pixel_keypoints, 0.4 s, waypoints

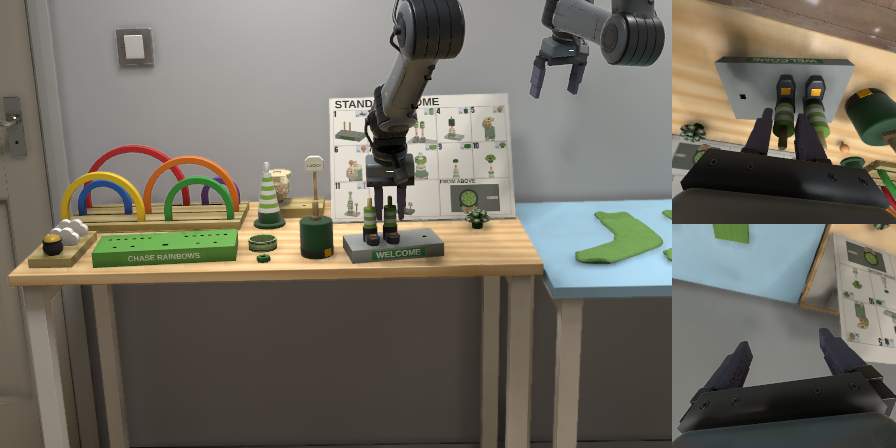R 507 -313 2186, -9 83 54, -92 14 -36, 94. L 111 -25 1922, 3 85 53, -100 3 1, 33. Base. Camera 614, -3 -96 -29

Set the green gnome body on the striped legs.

R727226500 L552361487 B499502500
